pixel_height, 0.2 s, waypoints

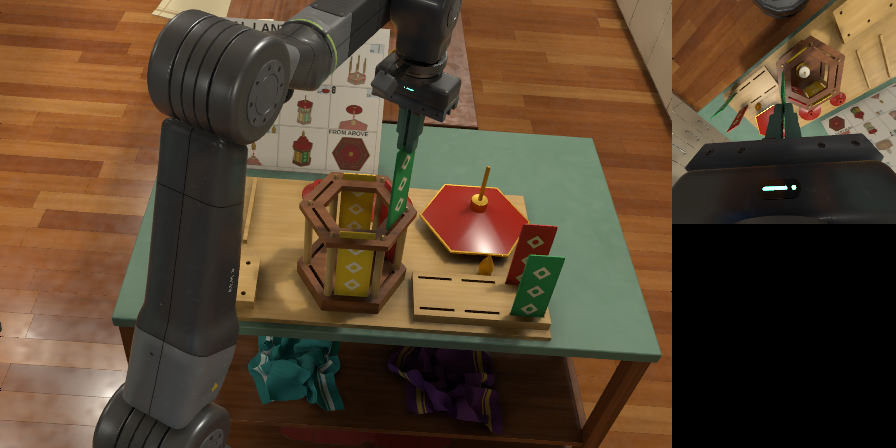R 144 683 856, 0 100 0, -84 0 54, 3. Base. Camera 1039, 4 71 71, 100 -6 0

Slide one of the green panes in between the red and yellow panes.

R406147345500499500497 B500500500
